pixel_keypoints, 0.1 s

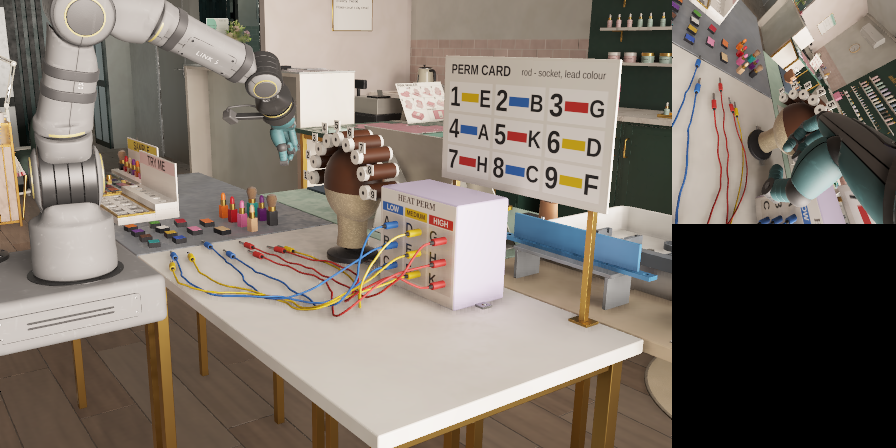R -89 -115 1378, 17 92 35, 15 -37 92, 12, tips 15 22 90, 14 57 92, 5 36 62. Base. Camera 486, 0 -97 -25

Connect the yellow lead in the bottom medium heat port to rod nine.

R433318537437411537443406532t500500500i501500500m500500500 B500500500
